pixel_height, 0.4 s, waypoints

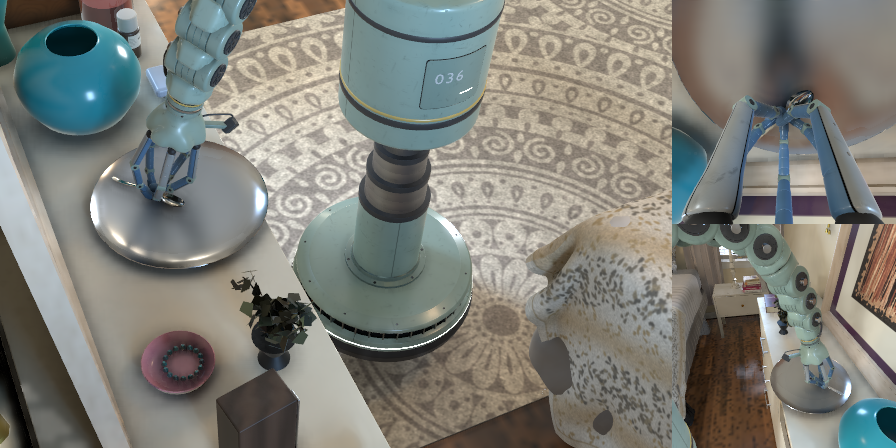R -233 1259 1158, -27 96 -7, -56 -21 -80, 0, tips 0 -4 190, -10 3 180, 3 4 190, -6 8 193, -9 -3 193. Camera 1275, 4 75 66, 100 -6 0

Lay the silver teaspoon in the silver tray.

R169195017500500500500t500509496i517494509m495494496r509488493l509503497
